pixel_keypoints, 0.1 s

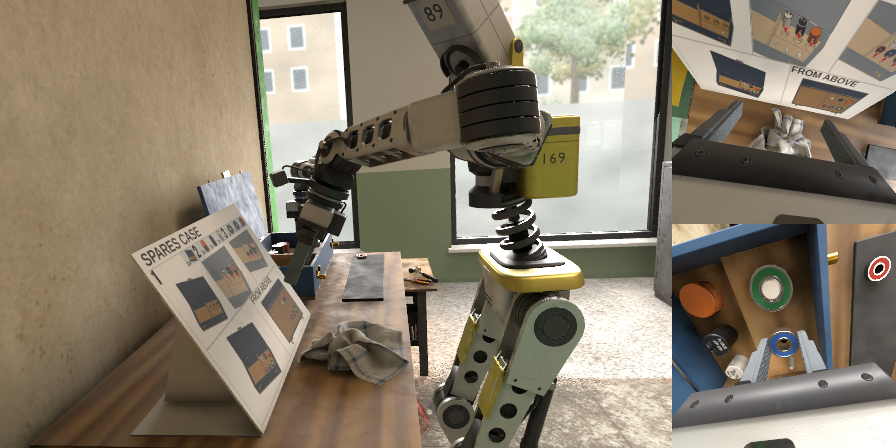R -84 48 1414, 6 98 20, 99 -4 -11, 38. L -64 72 804, -36 90 23, 11 -20 97, 110. Base. Camera 403, -6 -98 -19

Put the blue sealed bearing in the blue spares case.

R469467501464526500480524501 L487466500 B500500500
